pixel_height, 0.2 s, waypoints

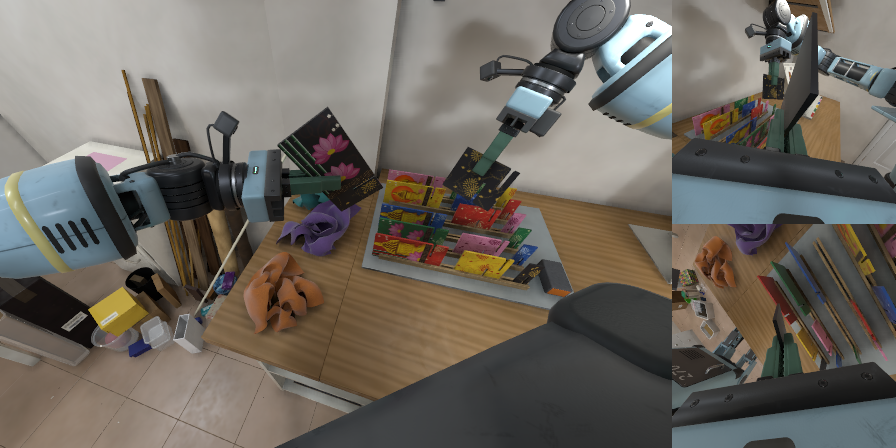R 260 257 377, -35 92 -20, 58 38 73, 3. L -6 229 303, 99 4 14, 14 0 -99, 3. Base. Camera 507, 0 73 68, 100 0 0

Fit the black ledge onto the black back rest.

R476160267492512510497 L331179278500500500497 B500500500
